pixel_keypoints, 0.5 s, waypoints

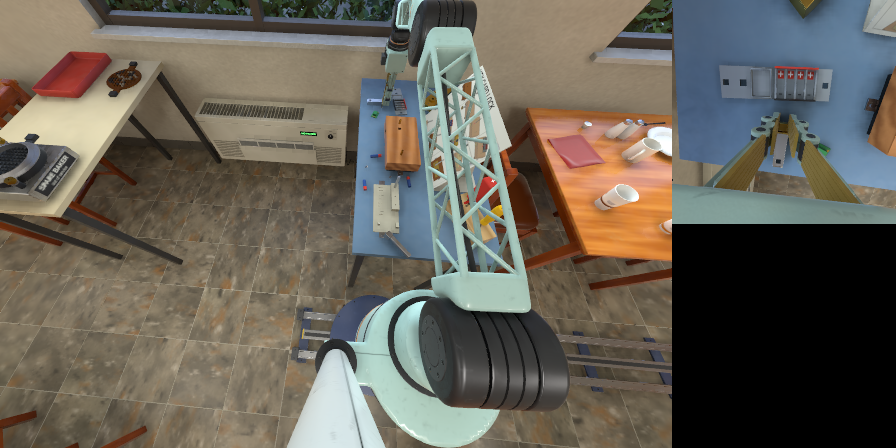R 258 -639 1148, 0 43 90, -5 90 -43, 17. Base. Camera 792, 0 -43 -90

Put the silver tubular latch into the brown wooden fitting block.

R557251426551289430552294436
